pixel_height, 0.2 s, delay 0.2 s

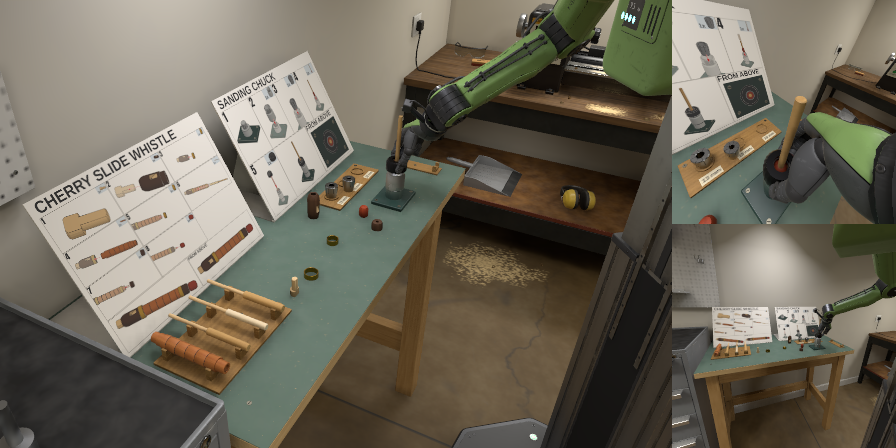R 163 641 1246, -37 93 -7, 1 8 100, 42, tips 14 16 125, 23 73 125, 6 73 125, -10 41 60. Base. Camera 741, 1 55 84, 100 -2 0

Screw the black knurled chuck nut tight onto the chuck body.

R397163100505603502485t505528493i499487497m500488496r500502497 B500500500
